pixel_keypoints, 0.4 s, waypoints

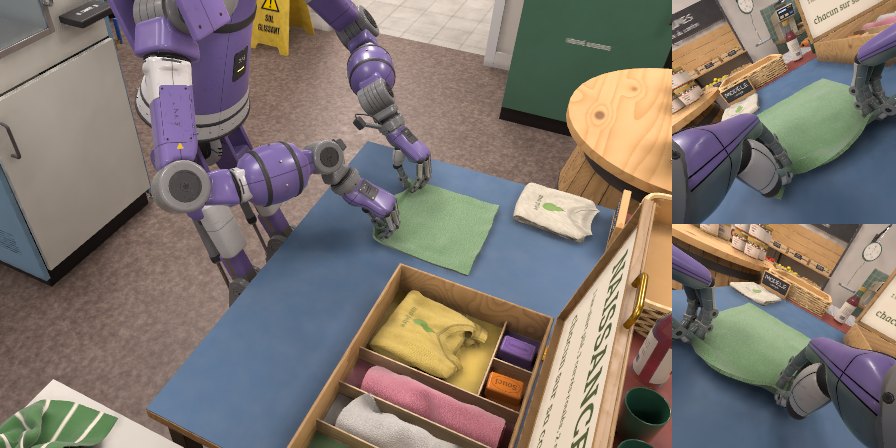R 100 3 1327, 14 66 73, 92 18 -34, 0, tips 17 45 121, 22 61 124, 5 57 123, -12 57 121. L 173 -91 1434, 0 86 52, -85 -28 45, 0, tips 16 -43 121, 20 -59 124, 4 -59 124, -12 -56 121. Base. Camera 1699, 0 -75 -66

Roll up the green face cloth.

R542445500542502500550504500t504532481i498476489m500490496r499498501 L576374500570443499576445501t505468481i499524490m500513495r500503501 B500500500
